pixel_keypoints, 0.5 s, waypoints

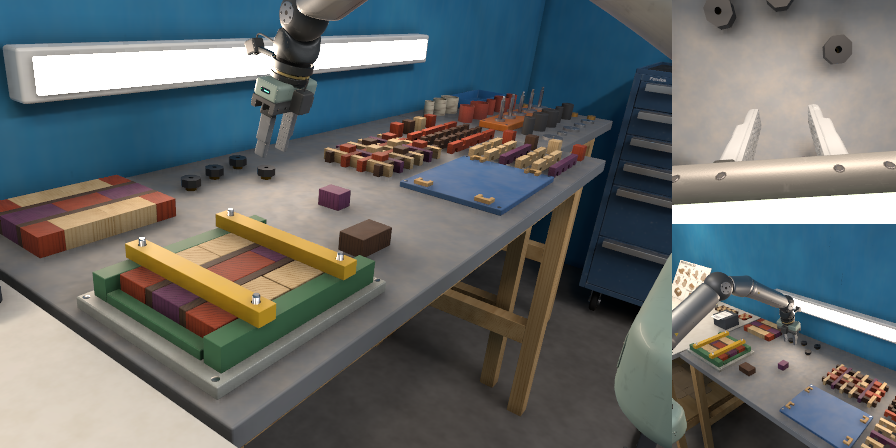R -109 -134 984, -27 84 47, 52 -28 81, 47. Base. Camera 351, 7 -92 -38

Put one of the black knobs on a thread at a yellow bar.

R450291592421384592441375588
